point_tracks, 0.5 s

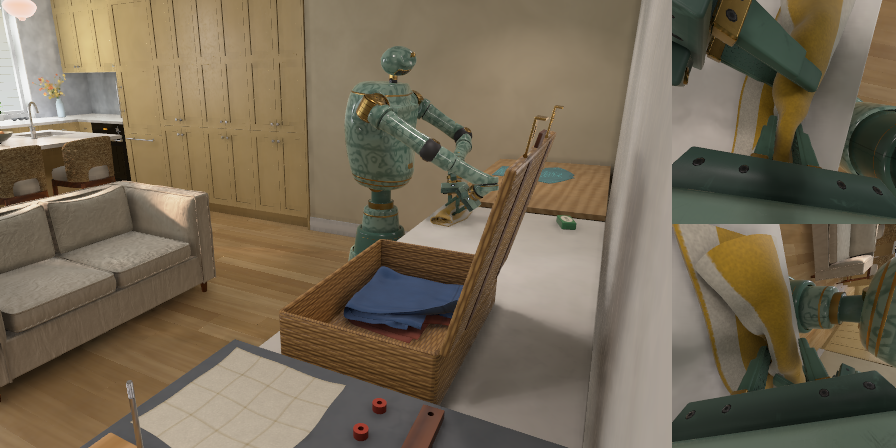R 513 -69 2131, -59 47 66, -57 -82 7, 40. L 537 -68 2187, -4 100 -7, -87 0 50, 20. Base. Camera 1405, -1 -95 -30
0: (471.4, 193.8, 2.051)
1: (454.5, 213.1, 2.129)
2: (446.5, 202.0, 2.133)
10: (453.3, 182.0, 2.195)
11: (448.3, 208.2, 2.197)
12: (457.1, 208.1, 2.177)
base: (0.000, 0.000, 0.000)

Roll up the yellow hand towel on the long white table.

0: (473.5, 187.5, 2.027)
1: (459.7, 209.4, 2.104)
2: (449.1, 197.4, 2.112)
10: (454.7, 182.1, 2.192)
11: (448.8, 208.1, 2.196)
12: (457.1, 208.3, 2.177)
